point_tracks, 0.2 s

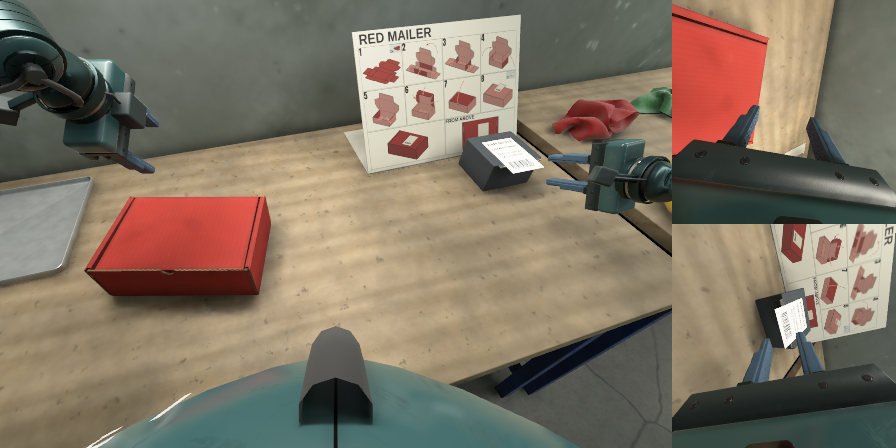R 416 -102 597, -31 -26 91, -13 -94 -31, 34. L -292 -123 489, -1 18 98, -1 -98 18, 67. Base. Head 0 48. Camera 1269, 0 -67 -74
0: (629.6, 177.0, 0.487)
1: (554.4, 183.2, 0.605)
2: (556.8, 154.7, 0.589)
10: (86.0, 99.1, 0.371)
11: (148.3, 117.2, 0.496)
12: (142.9, 169.9, 0.481)
base: (0.000, 0.000, 0.000)
head: (-0.001, 0.837)

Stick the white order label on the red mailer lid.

0: (631.8, 178.2, 0.490)
1: (556.2, 183.9, 0.608)
2: (558.5, 155.6, 0.591)
10: (86.1, 99.1, 0.371)
11: (148.3, 117.2, 0.496)
12: (142.9, 169.9, 0.481)
head: (0.000, 0.836)
